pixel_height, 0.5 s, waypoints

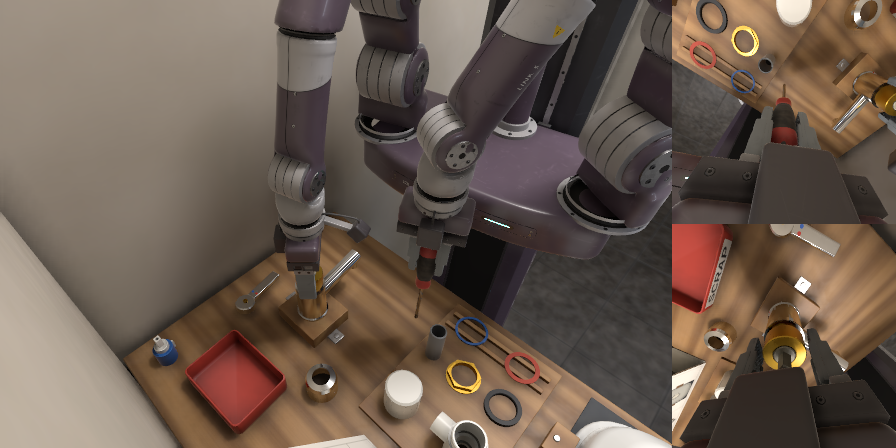R -64 598 463, 0 100 -1, 3 1 100, 57. L 124 520 427, 0 100 0, -94 0 34, 29. Base. Camera 725, -2 71 70, 100 3 0

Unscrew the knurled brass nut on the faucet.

R308276127500635500500 L426260206500500500471 B501500500
